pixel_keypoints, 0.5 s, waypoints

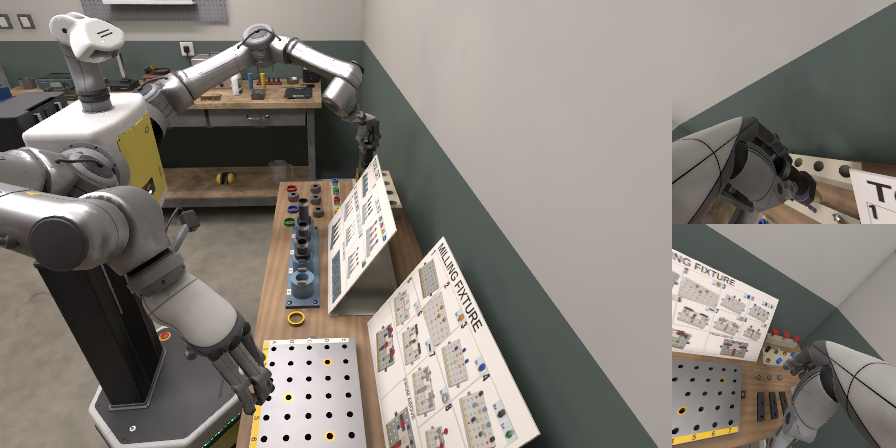R -145 191 511, -1 84 55, 86 28 -42, 104, tips 9 -10 133, 25 112 135, 7 113 135, -11 113 131. L 107 -250 1270, 8 79 60, -69 48 -55, 22, tips 16 -32 134, 25 -70 135, 6 -72 136, -11 -65 132. Base. Camera 735, 0 -84 -55

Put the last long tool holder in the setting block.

R376615500 L494346368494407378500402373t502466485i497520493m501515495r500500500 B500500500
